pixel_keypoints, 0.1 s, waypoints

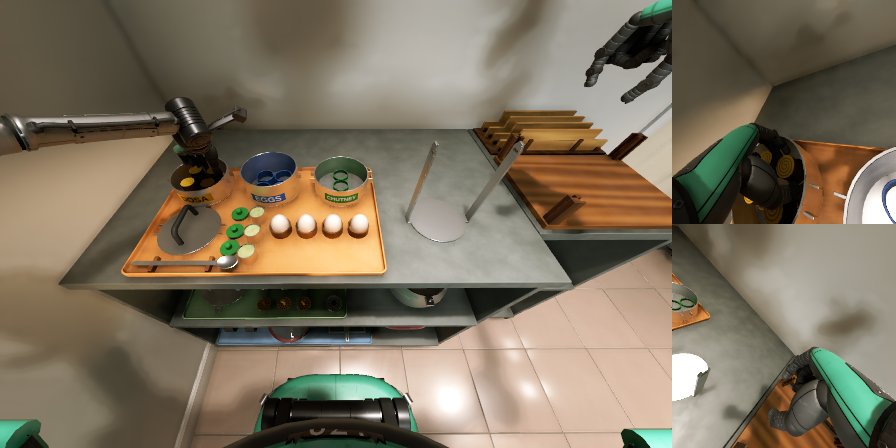R 446 -224 362, 0 62 79, -26 -76 60, 29, tips 15 16 124, 15 77 125, 6 43 74, -10 40 66, -22 39 59. L -334 -146 614, -5 57 82, 67 63 -40, 40, tips 15 -19 124, 24 -74 125, 7 -75 125, -9 -40 64, -21 -39 59. Base. Head 0 42. Camera 1245, 0 -62 -79

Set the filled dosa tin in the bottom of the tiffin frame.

R863135503789301501758284501t500500500i500500500m500500500r500500499l501500499 L350344454377416464368401460t500500500i500501500m500500500r499500502l500500501 B500499500 E497498
